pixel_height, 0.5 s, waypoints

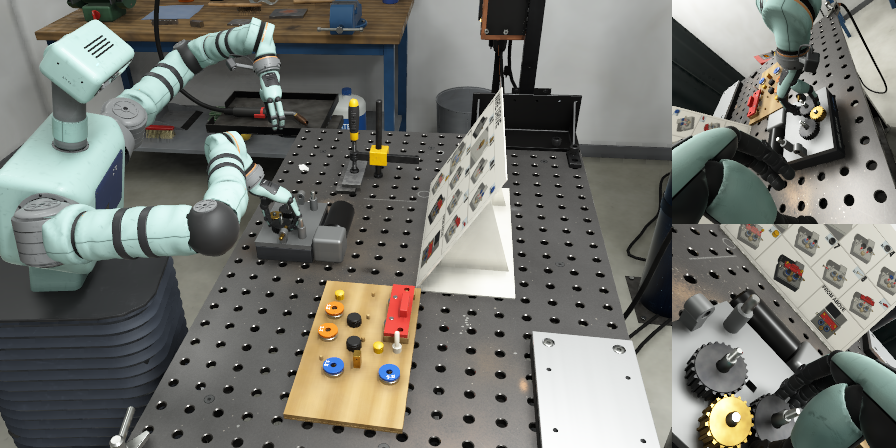R -157 750 1136, 0 100 0, 98 0 -20, 34, tips 14 15 104, 18 62 105, 3 61 105. L -181 622 1382, 0 100 0, -37 0 93, 35, tips 13 -16 104, 18 -63 105, 3 -63 105. Camera 814, -3 55 83, 100 5 0

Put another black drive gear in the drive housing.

R280214087500500500508t500496500i500505500m500503500 L273121193500500500501t500500500i500500499m500500500
